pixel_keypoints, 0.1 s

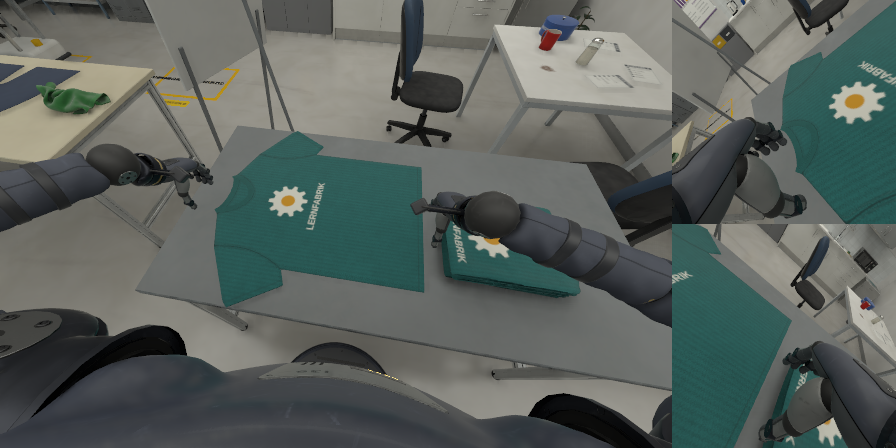R 242 3 598, 0 54 84, 17 -83 53, 88, tips 15 -2 125, 21 100 126, 4 102 125, -12 101 122, -28 101 104. L -364 -85 654, 0 54 84, -17 83 -53, 71, tips 15 -4 124, 21 -90 125, 4 -90 125, -12 -90 121, -27 -87 110. Base. Head 8 57. Camera 1480, 0 -54 -84

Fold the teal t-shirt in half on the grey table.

R612465544594535542593484532t500500499i500497499m500495500r500496500l500496502 L346413540363478539376444530t500496500i500502500m500502500r500503500l499497499 B500500500
